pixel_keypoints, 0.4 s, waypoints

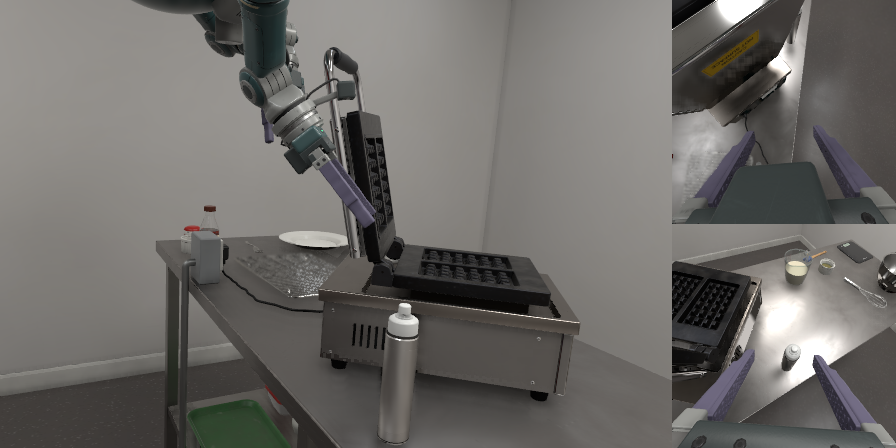R 41 -15 749, 60 79 7, -9 15 -98, 80. L -97 -169 1078, 9 98 -16, -74 -4 -68, 80. Camera 433, 7 -98 -18

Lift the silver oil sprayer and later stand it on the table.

R463447506533517490525538491 L436274510418345501461359493
